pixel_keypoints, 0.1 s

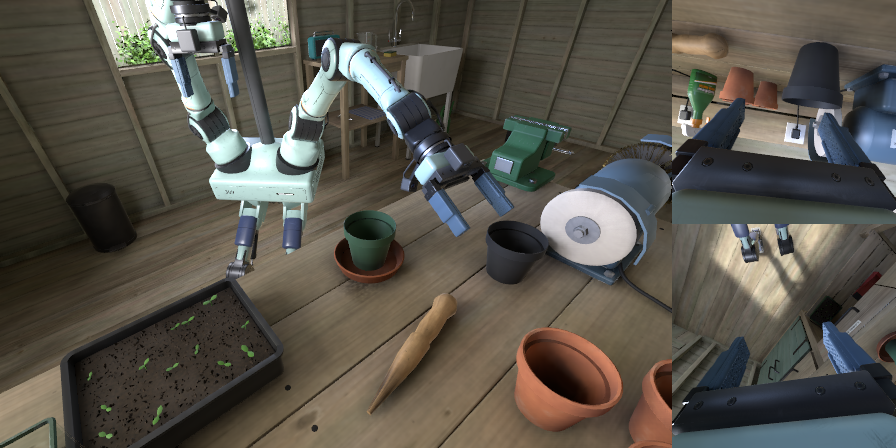R -267 -285 692, 4 82 58, 99 5 -13, 94. L 236 -13 525, 46 83 -33, 86 -32 40, 94. Camera 411, -4 -82 -58

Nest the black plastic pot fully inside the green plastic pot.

L605411493663485478632507508
